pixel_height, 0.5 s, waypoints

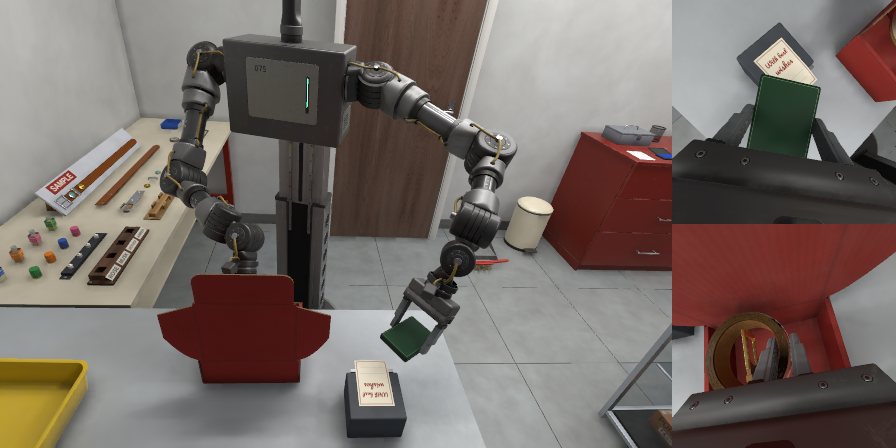R -179 688 601, 3 77 -64, -100 -1 -5, 17. L 214 650 562, -39 88 -28, -61 -2 79, 81. Base. Camera 809, 4 54 84, 100 -7 0

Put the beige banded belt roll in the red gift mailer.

R242346045500500499483 L409334160500500500494 B500500500
